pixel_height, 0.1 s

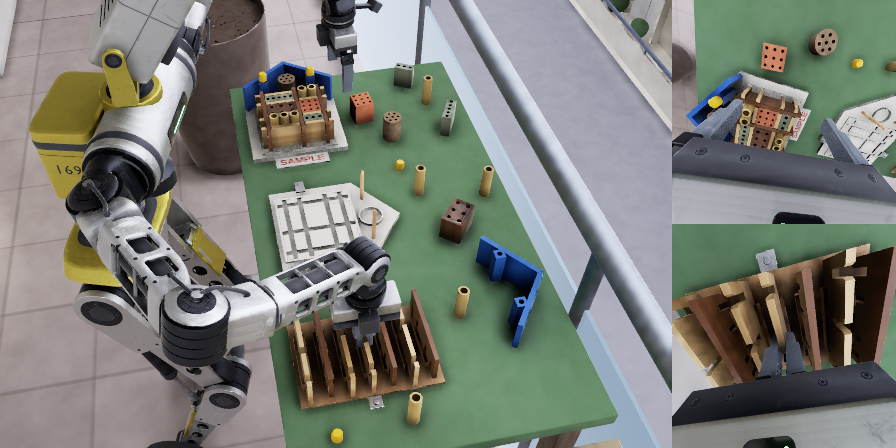R 31 1059 695, 0 100 0, 98 0 19, 7. L -6 940 1300, 0 100 0, 27 -1 -96, 110. Base. Camera 1112, -1 74 67, 100 2 0

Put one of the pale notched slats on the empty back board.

R363328077500500500493 B500500500
